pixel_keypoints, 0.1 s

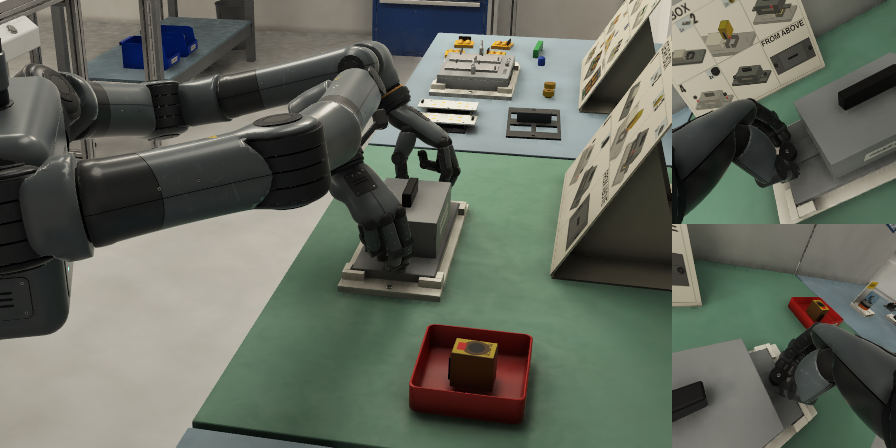R 79 42 1442, 23 84 49, 43 36 -83, 13, tips 7 32 123, 25 63 126, 6 60 124, -13 41 61. L 140 -58 1665, -5 98 18, -98 -9 19, 35, tips 17 -21 124, 26 -72 125, 6 -72 125, -13 -40 66. Base. Camera 666, -1 -92 -40

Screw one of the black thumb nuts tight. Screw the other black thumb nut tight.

R541435502553538501563550504t509502501i500497499m500500500r500499503 L583337501567449494603445506t500500500i500500500m500500499r500500501
